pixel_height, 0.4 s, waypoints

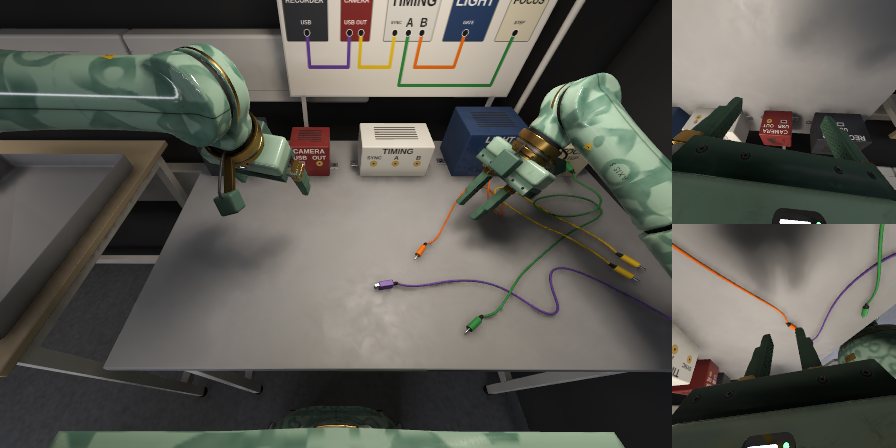R 265 370 331, -48 86 -19, 37 0 -93, 32. L -112 305 333, 10 90 41, -97 -1 26, 110. Base. Head 0 52. Camera 463, 0 79 61, 100 0 0

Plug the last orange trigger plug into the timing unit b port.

R434228067499447500500 L272180157 B500500500
